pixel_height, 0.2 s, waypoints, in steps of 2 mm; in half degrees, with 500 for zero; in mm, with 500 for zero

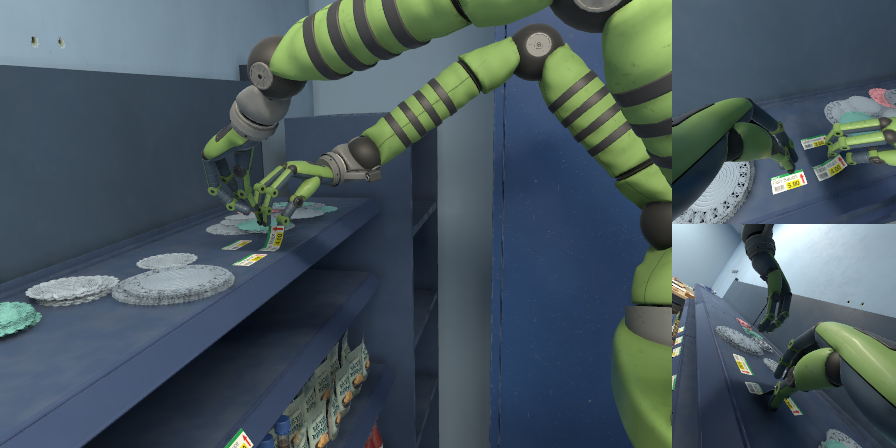R -118 197 988, -52 75 -40, -57 -66 -50, 25, tips 15 21 147, 23 61 144, 6 61 144. L -140 140 879, 12 89 45, 95 2 -30, 0, tips 15 -39 145, 25 -47 145, 5 -45 144. Camera 1382, -1 20 98, 100 4 0

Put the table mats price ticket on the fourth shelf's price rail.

R274225591515478499499t500500500i500500500 L249202621t500504499i499502499m500500500
